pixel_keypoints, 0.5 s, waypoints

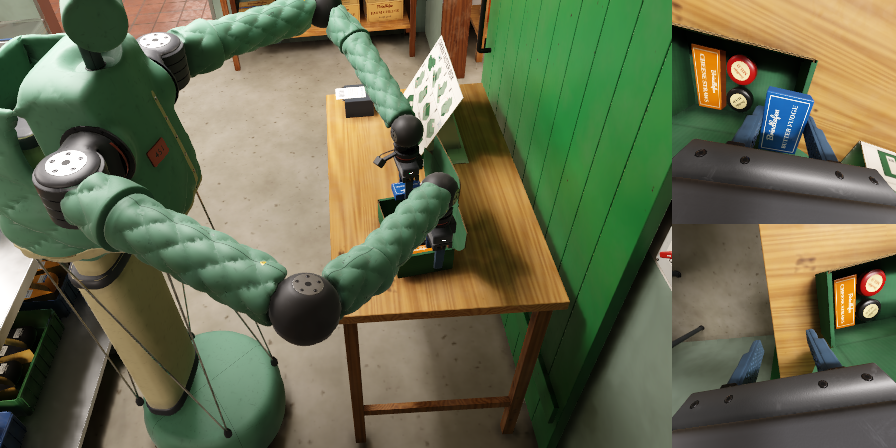R 246 74 1425, 7 71 70, -17 -69 71, 60. L 206 -104 1680, 7 70 71, -17 -69 70, 54. Base. Camera 1263, -7 -71 -70

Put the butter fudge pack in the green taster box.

R599491500601559500592525500 L573415500569452498575473501 B500500500
